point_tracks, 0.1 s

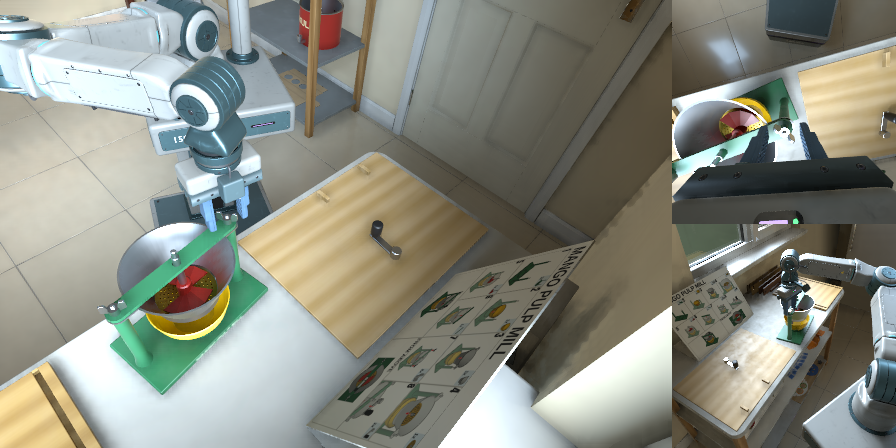R -175 -13 691, -9 64 76, 81 -40 44, 44. Base. Camera 724, 9 -64 -76
0: (217.3, 158.1, 0.599)
1: (207.1, 222.8, 0.677)
2: (243.7, 207.2, 0.705)
base: (0.000, 0.000, 0.000)

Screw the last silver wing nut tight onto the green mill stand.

0: (217.6, 158.0, 0.600)
1: (207.3, 222.6, 0.677)
2: (243.9, 207.1, 0.705)
